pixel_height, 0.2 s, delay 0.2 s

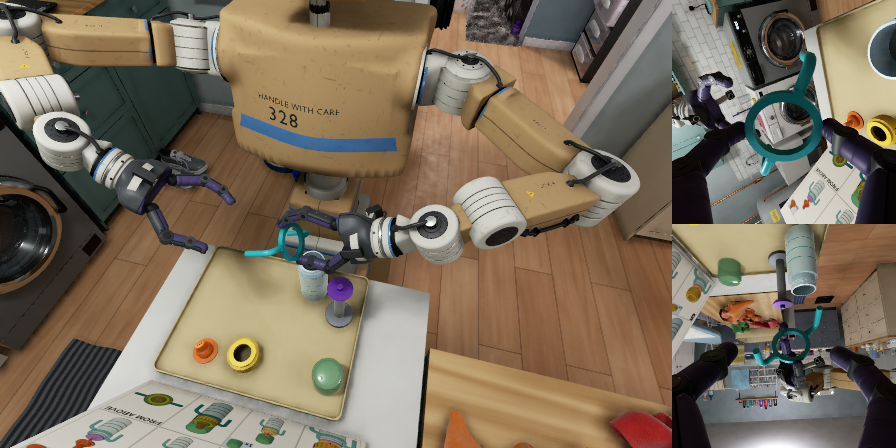R -200 463 354, 82 53 -20, 30 -10 95, 80, tips 0 -49 146, 0 48 147. L -65 485 328, -89 41 22, 33 89 -33, 62, tips 0 39 146, 0 -39 147. Base. Camera 722, 1 80 60, 100 -1 0

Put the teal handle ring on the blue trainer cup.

R210217259506497535501t500499500i500500500 L298242225502493462485t500494499i500508499 B500500500
